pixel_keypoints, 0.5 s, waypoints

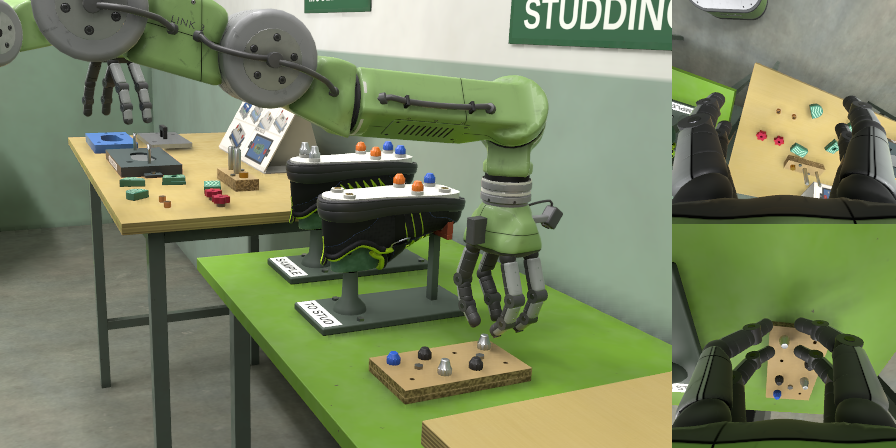R 201 118 968, -2 97 24, 52 22 -83, 23, tips 18 -19 146, 18 20 147, -18 20 146, -18 -20 146. L -394 -200 1393, -2 97 24, -69 -19 70, 126, tips 18 74 147, 18 -74 147, -18 -74 147, -18 74 147. Base. Camera 1159, 2 -97 -24

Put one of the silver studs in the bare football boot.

R663524506644652507669671504t500499500i500501500m500501500r500500500 L278230500 B500500500
